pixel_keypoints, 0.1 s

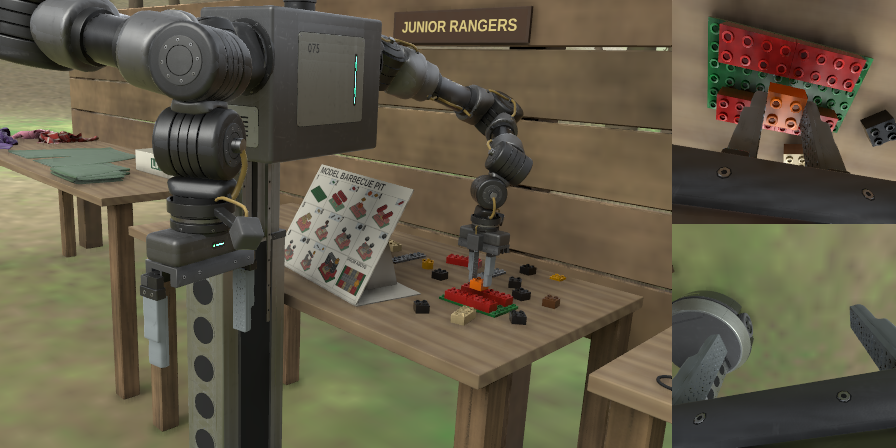R -143 121 723, -3 97 23, -58 17 -80, 110. L 340 129 1576, -4 97 22, 68 19 -71, 31. Base. Camera 541, 3 -97 -23

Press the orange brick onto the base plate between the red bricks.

R366504500 L650513507646588510638585496 B500500500
